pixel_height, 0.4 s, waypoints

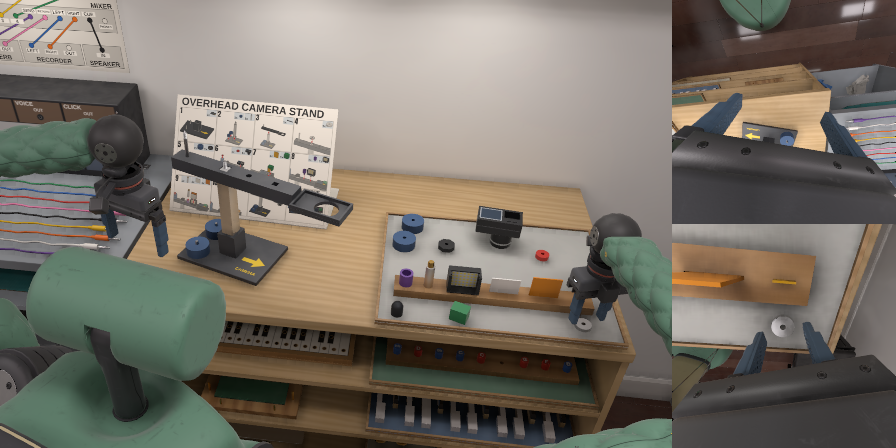R 539 924 948, 0 100 0, 98 0 18, 52. L -360 729 934, 0 100 0, -89 0 45, 110. Base. Camera 966, 1 59 81, 100 -2 0

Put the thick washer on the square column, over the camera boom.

R584322021500500500500 L136239237 B500500500
